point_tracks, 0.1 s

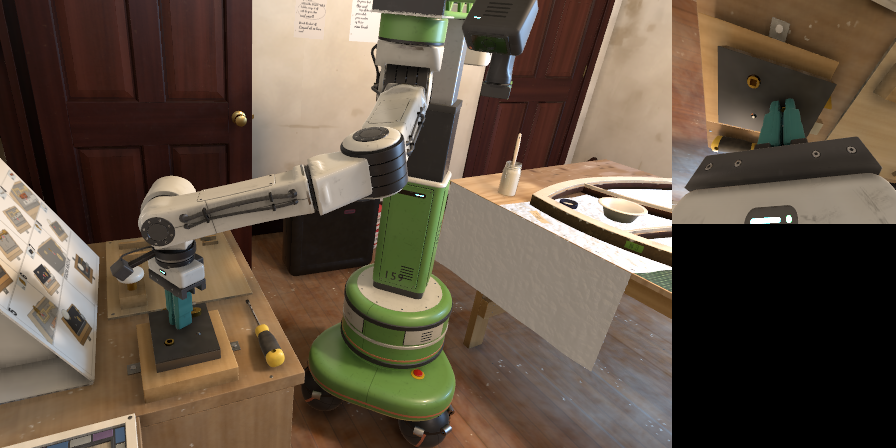R -280 169 827, -8 90 43, -79 -32 53, 8. Base. Camera 592, 8 -90 -43
0: (174.5, 259.1, 0.776)
1: (184.0, 320.2, 0.820)
2: (174.7, 313.6, 0.834)
base: (0.000, 0.000, 0.000)

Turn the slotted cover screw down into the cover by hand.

0: (174.6, 258.6, 0.776)
1: (186.8, 321.4, 0.816)
2: (172.3, 311.3, 0.839)
